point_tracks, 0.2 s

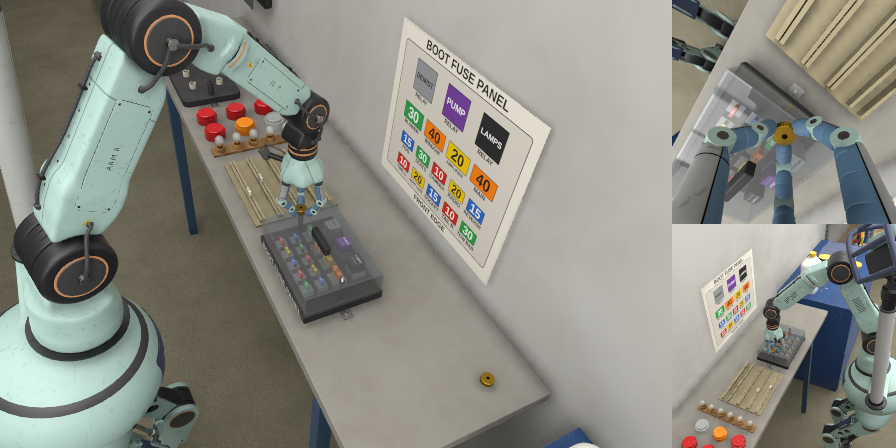R -77 -36 1163, -7 72 69, 82 -36 45, 20, tips 0 -18 146, 16 9 146, -15 9 146. Base. Camera 1753, 7 -72 -69
0: (301.4, 163.2, 1.080)
1: (292.5, 209.6, 1.154)
2: (307.9, 203.5, 1.172)
3: (0.000, -0.018, 0.146)
4: (0.016, 0.009, 0.146)
5: (-0.015, 0.009, 0.146)
base: (0.000, 0.000, 0.000)

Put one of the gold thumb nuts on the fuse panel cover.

0: (301.5, 163.1, 1.080)
1: (294.7, 206.6, 1.162)
2: (306.0, 206.4, 1.165)
3: (0.000, -0.006, 0.141)
4: (0.001, 0.002, 0.138)
5: (0.001, -0.002, 0.137)
